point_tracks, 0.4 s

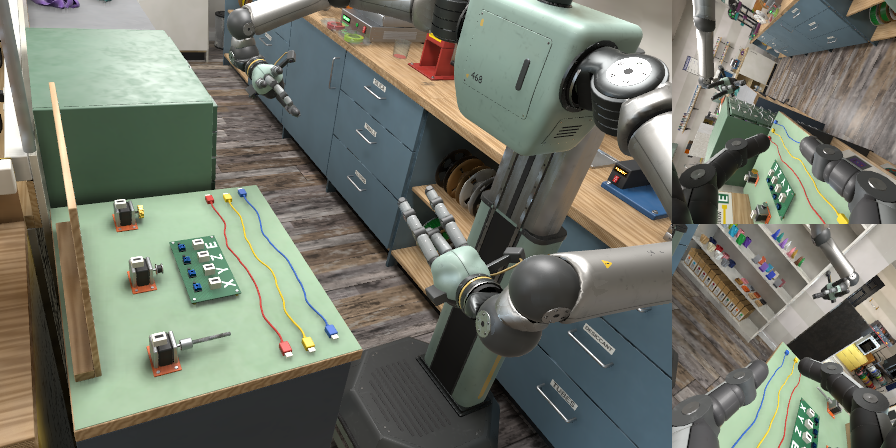R -107 -280 1258, 56 67 -48, -31 -37 -88, 25, tips 0 -23 145, 23 102 129, 0 20 146, -23 102 129. L 153 43 855, -24 -34 91, 32 86 41, 25, tips 0 23 145, 23 -100 131, 0 -20 146, -23 -100 131. Base. Camera 755, 15 -81 -56
0: (264.9, 77.6, 1.316)
1: (293.7, 110.2, 1.278)
2: (286.5, 99.6, 1.239)
3: (0.000, -0.023, 0.145)
4: (0.023, 0.102, 0.129)
5: (0.000, 0.020, 0.146)
6: (-0.023, 0.102, 0.129)
10: (464.4, 282.6, 0.746)
11: (433.3, 261.1, 0.864)
12: (426.5, 238.1, 0.846)
13: (0.000, 0.023, 0.145)
14: (0.023, -0.100, 0.131)
15: (0.000, -0.020, 0.146)
16: (-0.023, -0.100, 0.131)
base: (0.000, 0.000, 0.000)

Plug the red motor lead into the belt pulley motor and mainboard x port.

0: (262.3, 79.6, 1.276)
1: (293.1, 119.1, 1.270)
2: (294.4, 108.0, 1.229)
4: (0.023, 0.102, 0.130)
5: (0.000, 0.021, 0.146)
6: (-0.023, 0.102, 0.130)
10: (447.5, 275.7, 0.755)
11: (425.2, 272.0, 0.877)
12: (424.2, 245.2, 0.870)
13: (0.000, 0.022, 0.145)
14: (0.023, -0.103, 0.129)
15: (0.000, -0.021, 0.147)
16: (-0.023, -0.103, 0.129)
